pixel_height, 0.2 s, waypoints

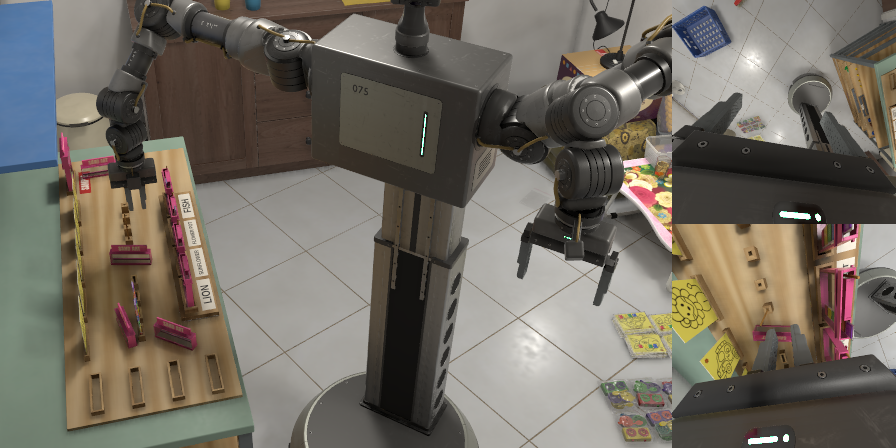R -475 1287 1678, -1 100 0, 96 1 27, 20. L 363 867 948, 0 100 0, -87 0 49, 110. Base. Camera 1439, 1 62 78, 100 -2 0

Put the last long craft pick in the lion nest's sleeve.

R122207139500500500500 L560282572 B500500500
